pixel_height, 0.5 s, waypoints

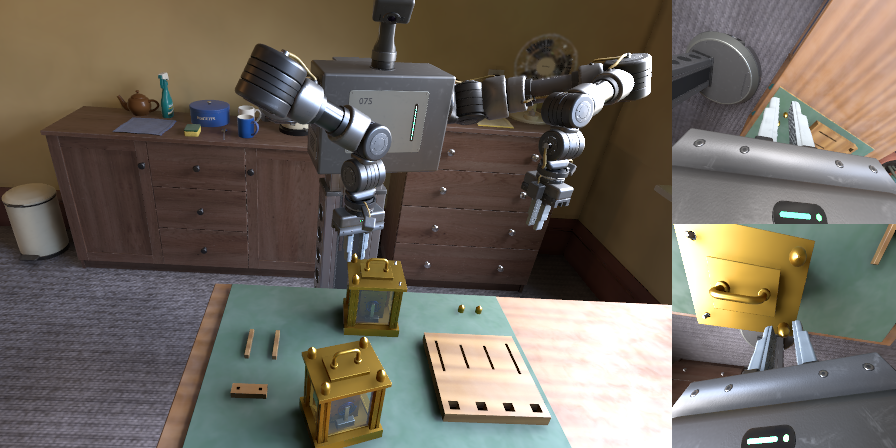R 85 586 879, 0 100 0, -92 0 -40, 24. L 544 527 984, 0 100 0, 38 0 -92, 14. Base. Camera 765, 3 50 87, 100 -7 0

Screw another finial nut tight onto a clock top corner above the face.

R353253179500365500500 L534222238 B500500500
